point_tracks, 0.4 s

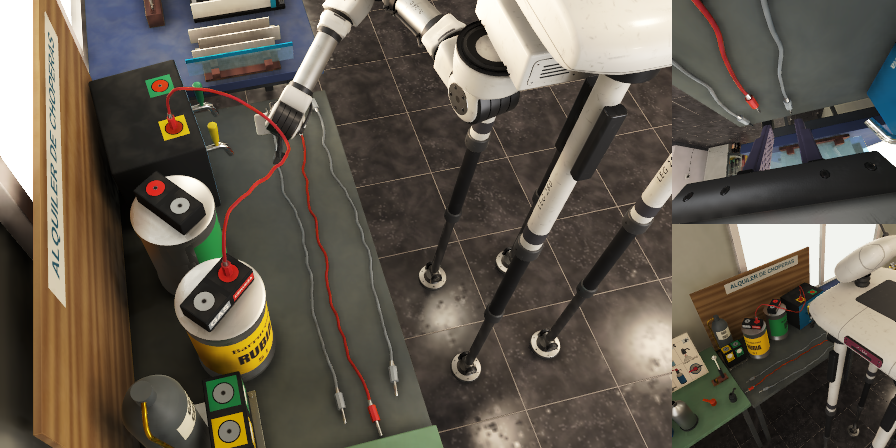R -143 -248 1563, -16 -15 98, -97 19 -13, 31. Base. Camera 1305, 0 -52 -85
0: (279.6, 120.2, 1.446)
1: (286.2, 118.8, 1.567)
2: (265.7, 122.3, 1.560)
base: (0.000, 0.000, 0.000)

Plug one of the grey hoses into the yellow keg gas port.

0: (276.3, 128.6, 1.493)
1: (281.9, 121.5, 1.610)
2: (262.0, 125.2, 1.604)
